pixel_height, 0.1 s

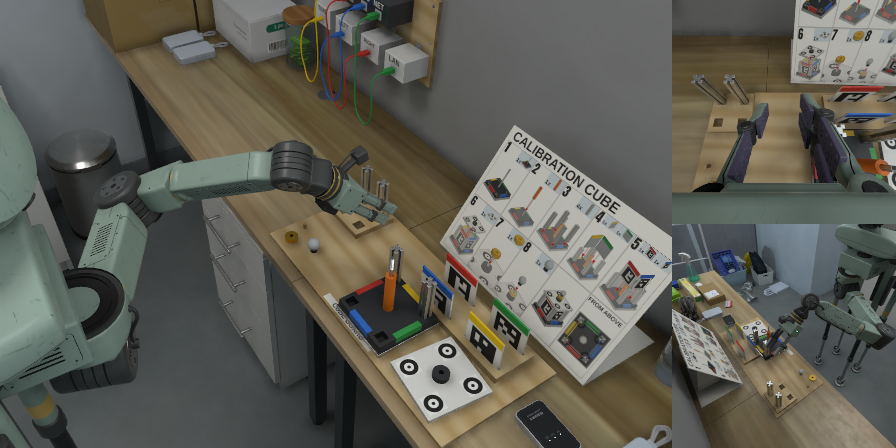R 86 811 926, 63 68 38, 53 -1 -85, 40. Base. Camera 985, 1 68 73, 100 -1 0

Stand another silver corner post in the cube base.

R372192159499501502500
